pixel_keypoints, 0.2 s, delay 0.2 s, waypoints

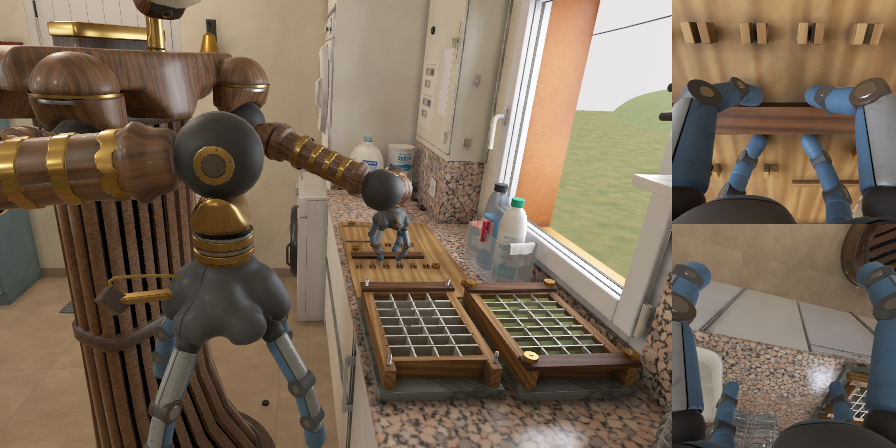R -120 200 515, -4 93 35, 45 -30 84, 195, tips 0 -110 179, 109 0 179, 0 109 179, -109 0 179. L 191 105 1637, -4 94 35, -64 24 -73, 72, tips 0 46 179, 45 0 179, 0 -46 178, -46 0 179. Base. Camera 697, 4 -93 -35

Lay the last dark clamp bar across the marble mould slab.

R391622500323857500447682500r500500500 L553496500544546503556536498t500497500i498500500m500502500r502500500 B500500500
